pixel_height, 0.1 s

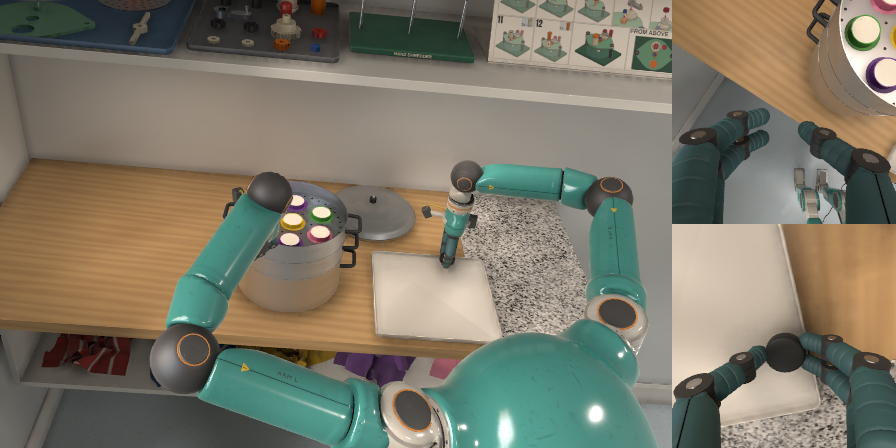R 378 1065 1285, 1 100 0, 21 0 98, 29, tips 0 -23 145, 12 22 146, -12 23 146. L -90 858 984, -21 91 37, 87 0 49, 26, tips 0 22 146, 12 -21 147, -12 -21 147. Base. Camera 1097, 6 61 79, 100 -10 0

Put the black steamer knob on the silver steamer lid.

R446248045500487500485t500508498i500493498m500493498 L242257238500500500501t500500500i500500500m500500500 B500500500
